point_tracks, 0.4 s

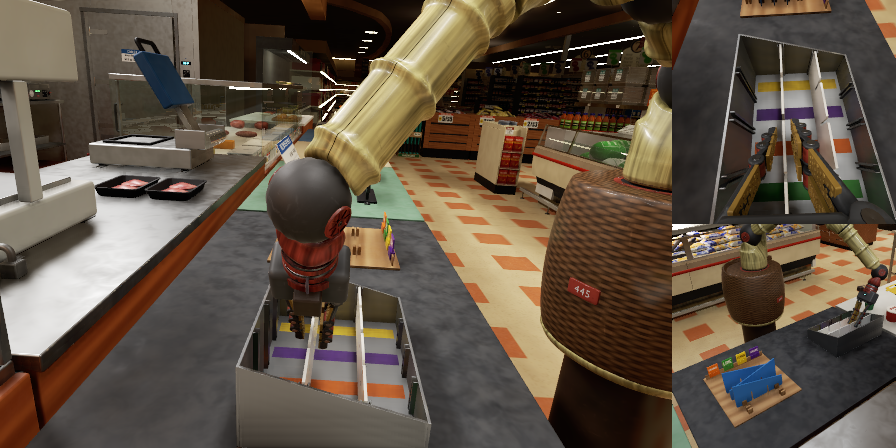R -35 152 632, -3 63 78, 100 7 -1, 22. Camera 425, 6 -95 -30
0: (310.0, 284.4, 0.539)
1: (296.6, 326.2, 0.632)
2: (325.3, 328.2, 0.632)

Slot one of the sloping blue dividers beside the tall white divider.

0: (317.3, 234.9, 0.571)
1: (303.5, 281.6, 0.665)
2: (330.8, 283.6, 0.664)
